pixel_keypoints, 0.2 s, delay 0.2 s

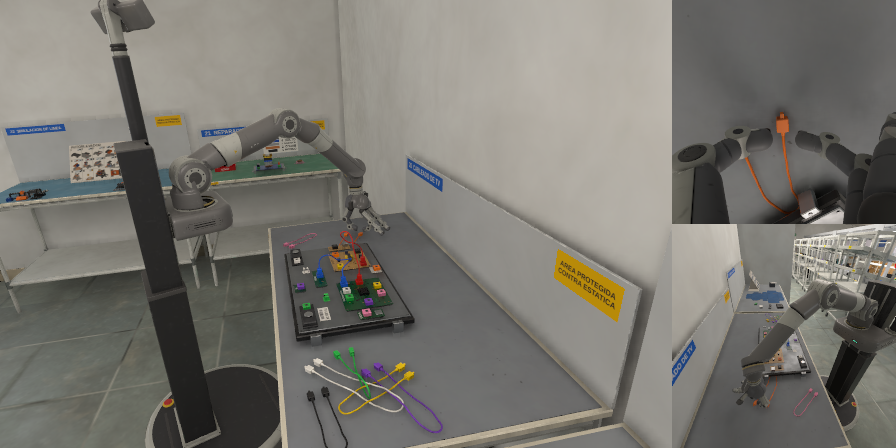R 110 28 1877, 11 94 33, 85 8 -53, 25, tips 0 -25 157, 30 123 159, 0 23 160, -30 124 158. Base. Camera 739, -6 -93 -36

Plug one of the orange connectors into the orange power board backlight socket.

R520476502519513502527514504t500499500i500503497m500500500r500502499 B500500500
